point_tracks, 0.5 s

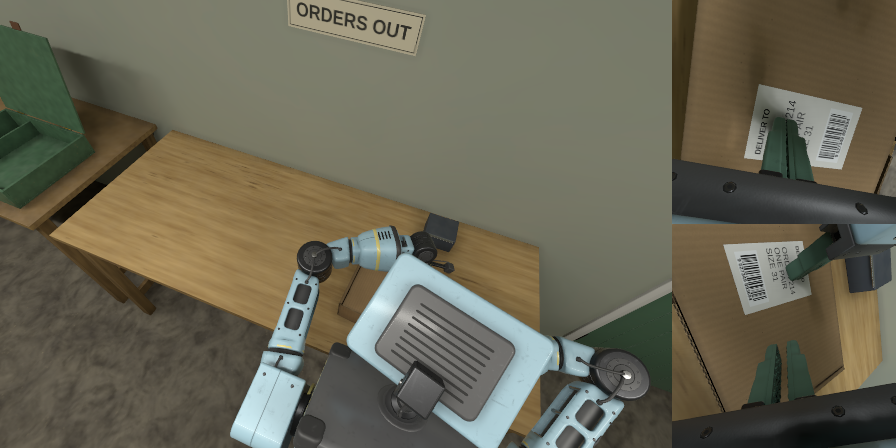R 301 281 958, 13 0 99, 37 -93 -5, 8. L 263 223 1061, 8 75 66, -41 63 -66, 0. Base. Camera 1071, 6 -60 -79
0: (445.3, 331.5, 0.839)
1: (434.9, 322.4, 0.958)
2: (438.6, 313.8, 0.957)
10: (418.6, 266.8, 0.982)
11: (414.6, 293.4, 1.055)
12: (416.1, 288.7, 1.068)
base: (0.000, 0.000, 0.000)

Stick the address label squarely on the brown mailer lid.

0: (476.7, 328.5, 0.824)
1: (457.1, 324.9, 0.941)
2: (460.5, 315.4, 0.945)
10: (418.5, 267.1, 0.984)
11: (414.2, 294.2, 1.054)
12: (416.1, 288.4, 1.071)
